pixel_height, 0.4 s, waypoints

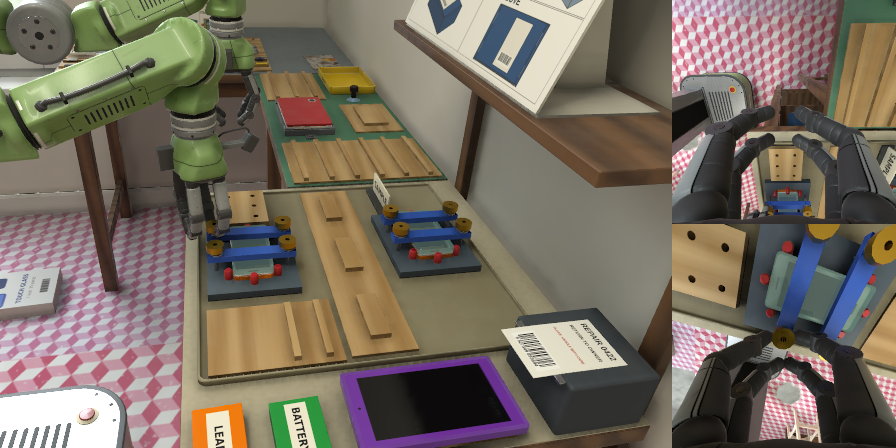R -176 448 716, 0 100 0, 51 0 -86, 22, tips 18 -19 147, 18 19 147, -18 6 147, -18 -7 147. L -180 391 1027, 0 100 0, 99 0 17, 21, tips 19 19 147, 18 -18 146, -18 -18 146, -18 18 146. Base. Camera 512, 3 52 85, 100 -5 0

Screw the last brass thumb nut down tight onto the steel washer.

R201225064501500500481t500530484i500458475m500461470r500538471 L230115121t500500500i500500500m500500500r500500500 B500500500
